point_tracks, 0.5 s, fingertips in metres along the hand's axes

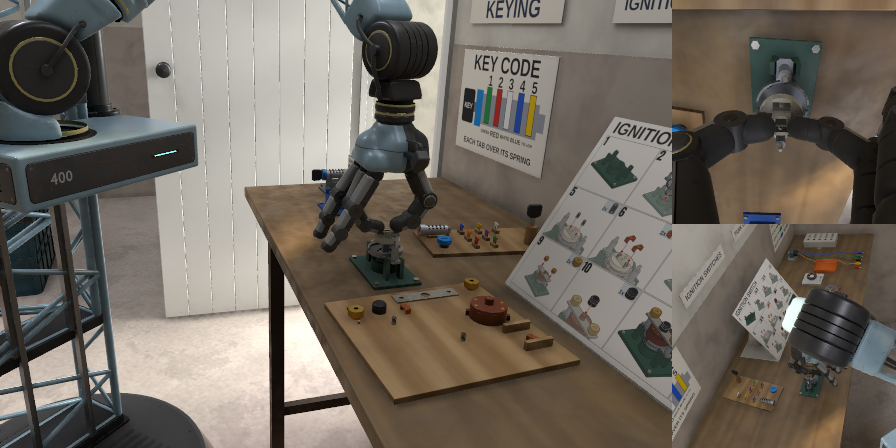R 80 10 895, -4 94 35, -95 7 -29, 9, tips 0 -20 158, 30 103 173, 0 13 160, -30 100 175. Camera 376, 3 -94 -33
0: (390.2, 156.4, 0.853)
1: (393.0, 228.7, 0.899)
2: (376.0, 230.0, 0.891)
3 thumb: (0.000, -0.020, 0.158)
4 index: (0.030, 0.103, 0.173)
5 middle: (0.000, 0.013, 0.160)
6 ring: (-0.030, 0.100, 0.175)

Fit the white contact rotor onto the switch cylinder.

0: (389.9, 158.6, 0.854)
1: (389.3, 230.7, 0.900)
2: (377.8, 231.5, 0.894)
3 thumb: (0.000, -0.014, 0.155)
4 index: (0.030, 0.108, 0.170)
5 middle: (0.000, 0.005, 0.156)
6 ring: (-0.030, 0.099, 0.175)
